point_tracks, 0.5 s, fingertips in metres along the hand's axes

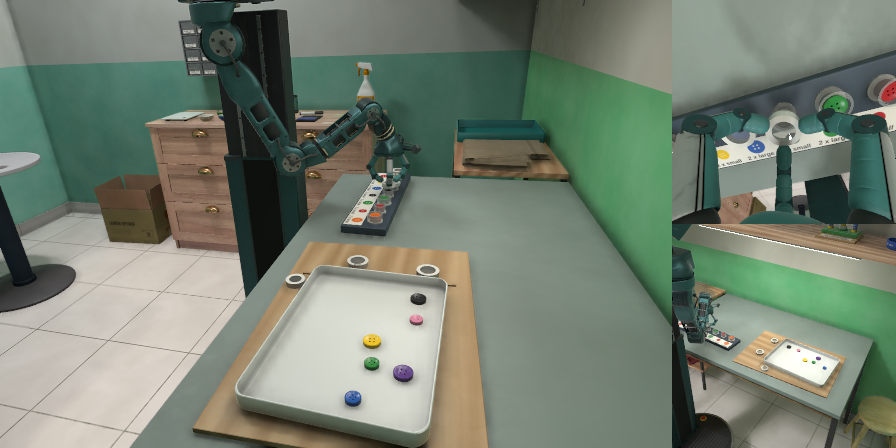R 164 -127 1354, 3 91 41, -89 21 -40, 36, tips 0 -27 136, 23 13 136, -22 13 136. Base. Camera 509, -4 -91 -41
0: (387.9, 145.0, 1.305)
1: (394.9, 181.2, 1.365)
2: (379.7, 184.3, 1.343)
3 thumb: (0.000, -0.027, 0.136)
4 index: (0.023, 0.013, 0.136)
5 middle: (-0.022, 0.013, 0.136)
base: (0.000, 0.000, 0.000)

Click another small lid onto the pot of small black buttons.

0: (387.8, 150.1, 1.311)
1: (392.8, 186.3, 1.368)
2: (381.6, 188.7, 1.352)
3 thumb: (0.000, -0.019, 0.132)
4 index: (0.015, 0.008, 0.132)
5 middle: (-0.014, 0.008, 0.132)
